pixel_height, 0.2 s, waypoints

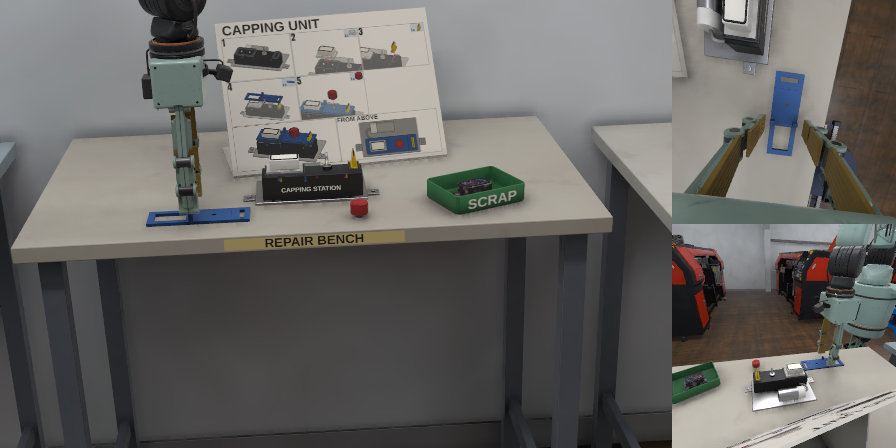R -274 651 1795, 0 100 0, 5 0 -100, 72. Camera 702, -1 37 93, 100 4 0

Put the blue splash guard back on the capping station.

R190200033500500500500
